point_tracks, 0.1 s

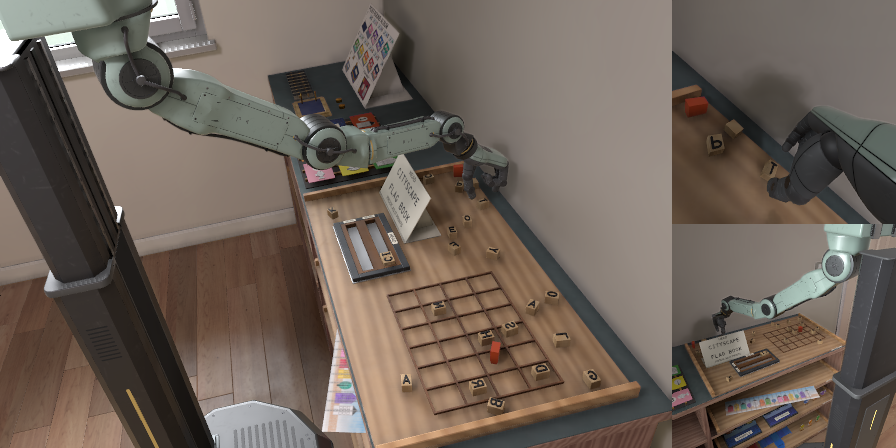R 400 -92 1578, 12 80 59, 94 -27 19, 31, tips 19 22 149, 20 91 150, 8 52 89, -13 49 80. Base. Camera 1802, -12 -80 -58
0: (484.5, 149.8, 1.508)
1: (474.6, 191.2, 1.573)
2: (491.5, 186.3, 1.583)
3: (0.019, 0.022, 0.149)
4: (0.020, 0.091, 0.150)
5: (0.008, 0.052, 0.089)
6: (-0.013, 0.049, 0.080)
base: (0.000, 0.000, 0.000)

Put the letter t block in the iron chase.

0: (484.5, 149.5, 1.507)
1: (474.6, 191.0, 1.573)
2: (491.5, 186.0, 1.582)
3: (0.019, 0.021, 0.149)
4: (0.019, 0.091, 0.150)
5: (0.007, 0.053, 0.089)
